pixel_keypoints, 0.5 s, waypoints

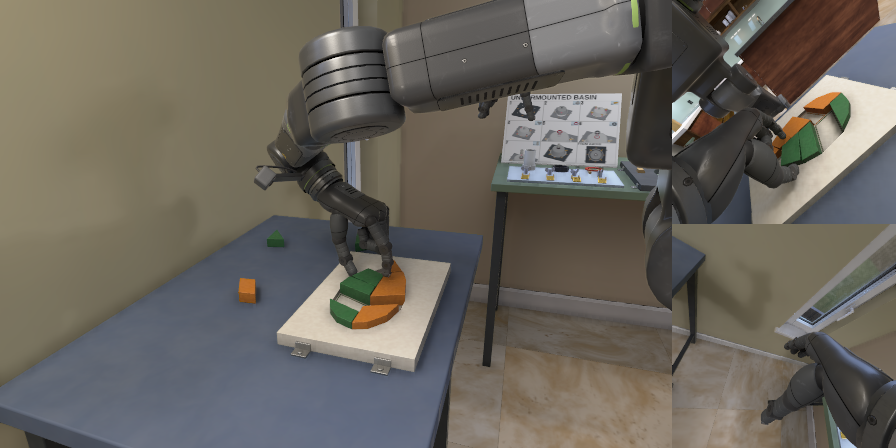R 403 -260 1108, 3 94 33, -76 -19 62, 96, tips 15 -12 123, 21 106 124, 4 106 125, -13 107 122, -28 104 102. L 49 68 717, 21 96 19, -80 6 60, 29, tips 15 -17 124, 15 -78 126, 6 -45 64, -10 -42 57, -22 -42 52. Camera 1201, -3 -94 -33

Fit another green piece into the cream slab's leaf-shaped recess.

R672256500 L515446496516560499546559492t499508501i500499500m500501509r500502508l501503507
